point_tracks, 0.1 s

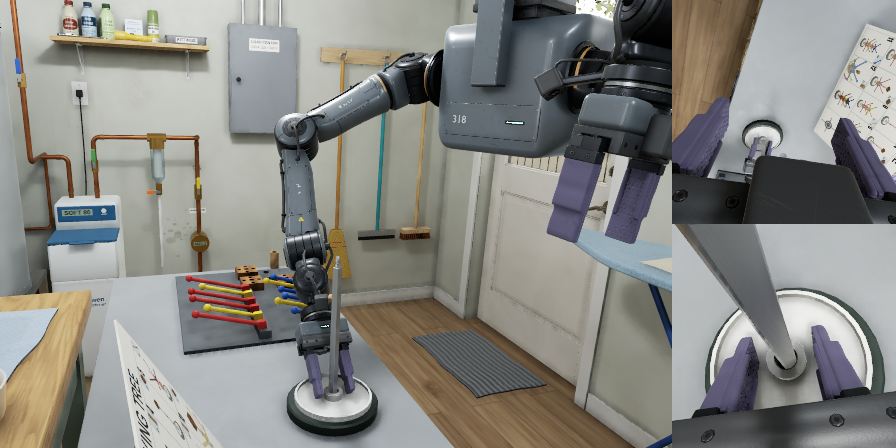R -3 295 909, 22 83 -51, -94 4 -33, 48. L 258 4 502, -19 95 23, -83 -3 -55, 94. Base. Camera 550, 4 -97 -24
0: (319.7, 324.5, 0.970)
1: (350.8, 384.1, 0.920)
2: (314.9, 389.7, 0.897)
10: (634.3, 105.0, 0.474)
11: (560.9, 225.1, 0.470)
12: (624.1, 228.3, 0.533)
base: (0.000, 0.000, 0.000)

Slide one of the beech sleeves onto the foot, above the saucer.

0: (319.2, 321.8, 0.973)
1: (350.1, 381.1, 0.923)
2: (314.3, 386.7, 0.900)
10: (634.3, 105.1, 0.474)
11: (560.9, 225.1, 0.471)
12: (624.0, 228.3, 0.534)
